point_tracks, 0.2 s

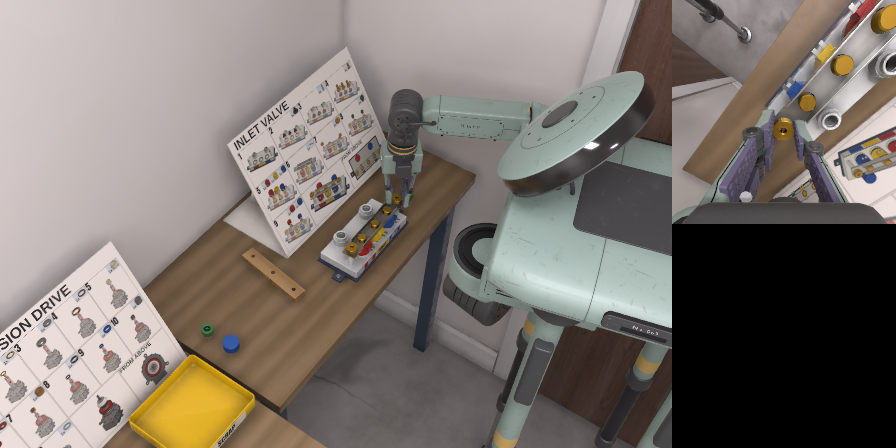R 137 -64 1835, -2 66 75, -100 5 -7, 22. Base. Camera 2178, 2 -66 -75
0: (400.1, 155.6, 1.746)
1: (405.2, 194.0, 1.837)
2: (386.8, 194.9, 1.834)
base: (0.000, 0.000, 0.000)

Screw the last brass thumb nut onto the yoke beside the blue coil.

0: (400.2, 155.3, 1.745)
1: (400.3, 195.3, 1.833)
2: (391.7, 193.0, 1.837)
